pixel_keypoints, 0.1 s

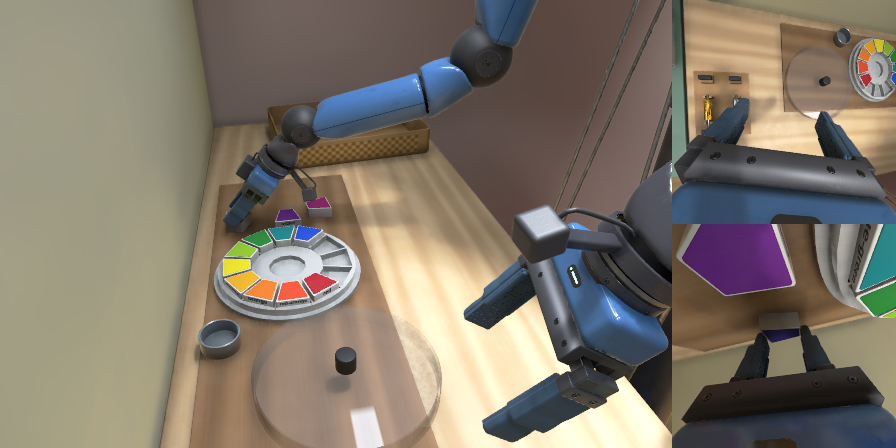R -196 -23 980, -61 66 43, -3 52 -85, 45. L 130 114 410, -50 64 59, 6 -65 76, 94. Base. Camera 528, -3 -85 -52

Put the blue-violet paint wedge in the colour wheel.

R433411496401466494396488499 L777581500 B500500500
